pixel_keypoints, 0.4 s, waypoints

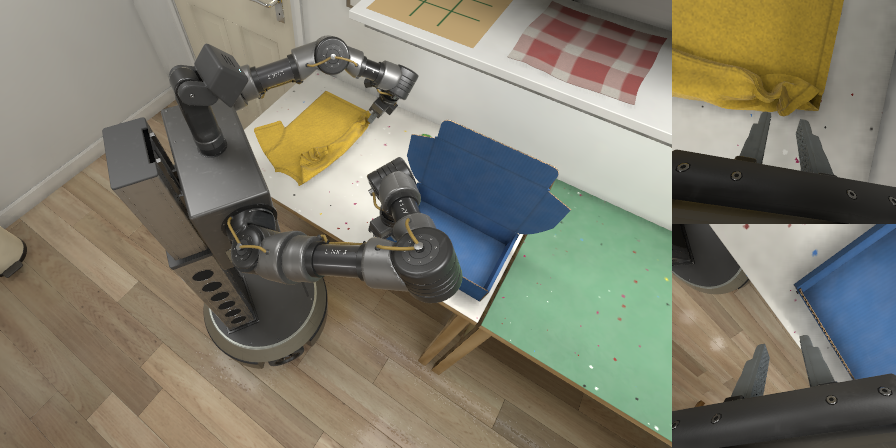R 143 44 1047, 1 51 86, 84 -48 27, 37. L 143 -402 1412, -29 28 92, 60 -69 40, 31. Base. Camera 1060, -1 -51 -86

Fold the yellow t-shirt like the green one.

R555488500 L547317517538338516530350516 B500500500
